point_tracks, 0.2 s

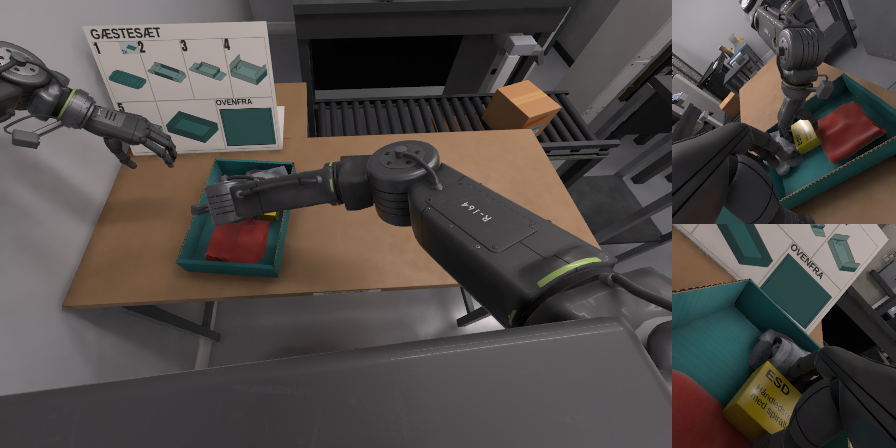R -187 -47 676, 1 44 90, 7 -90 44, 55, tips 13 7 105, 17 75 106, 3 74 105, -10 74 102, -23 71 92. L -367 -122 550, 0 49 87, -99 10 -6, 60, tips 13 -3 104, 18 -76 105, 3 -76 105, -11 -75 103, -23 -74 92. Base. Head -7 60. Camera 1395, 0 -50 -87
0: (243.1, 174.2, 0.569)
1: (255.2, 217.2, 0.660)
2: (261.1, 190.7, 0.693)
3: (0.013, 0.007, 0.105)
4: (0.017, 0.075, 0.106)
5: (0.003, 0.074, 0.105)
6: (-0.010, 0.074, 0.102)
7: (-0.023, 0.071, 0.092)
10: (106.4, 110.2, 0.445)
11: (128.8, 163.3, 0.547)
12: (170.5, 159.8, 0.552)
13: (0.013, -0.003, 0.104)
14: (0.018, -0.076, 0.105)
15: (0.003, -0.076, 0.105)
16: (-0.011, -0.075, 0.103)
17: (-0.023, -0.074, 0.092)
base: (0.000, 0.000, 0.000)
head: (-0.119, 1.050)

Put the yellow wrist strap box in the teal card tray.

0: (243.3, 174.4, 0.569)
1: (255.4, 217.0, 0.661)
2: (261.1, 191.2, 0.693)
3: (0.013, 0.004, 0.105)
4: (0.017, 0.077, 0.106)
5: (0.003, 0.076, 0.105)
6: (-0.010, 0.077, 0.102)
7: (-0.023, 0.077, 0.091)
10: (106.4, 110.1, 0.445)
11: (128.8, 163.2, 0.547)
12: (170.3, 159.8, 0.552)
17: (-0.024, -0.077, 0.091)
